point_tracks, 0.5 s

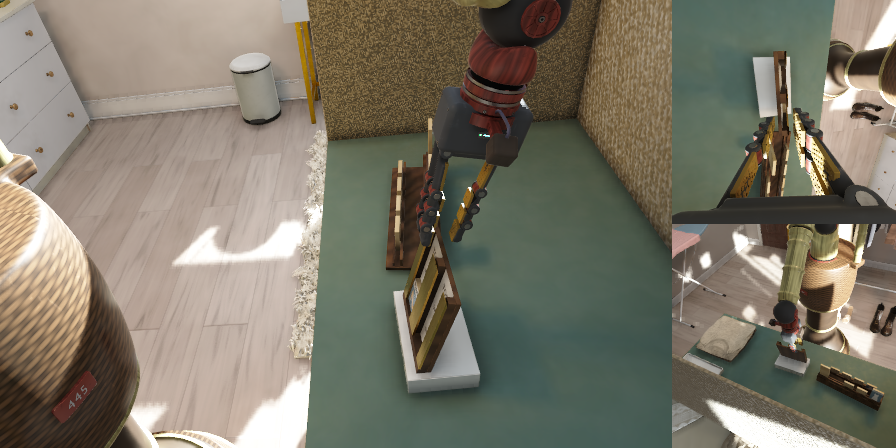R 139 1 648, -14 75 65, -99 -9 -11, 30. Camera 632, -12 -76 -64
0: (470.8, 145.1, 0.571)
1: (460.5, 225.5, 0.651)
2: (423.1, 222.2, 0.646)

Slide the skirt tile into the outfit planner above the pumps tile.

0: (450.3, 99.0, 0.634)
1: (447.5, 177.4, 0.713)
2: (412.7, 174.9, 0.710)
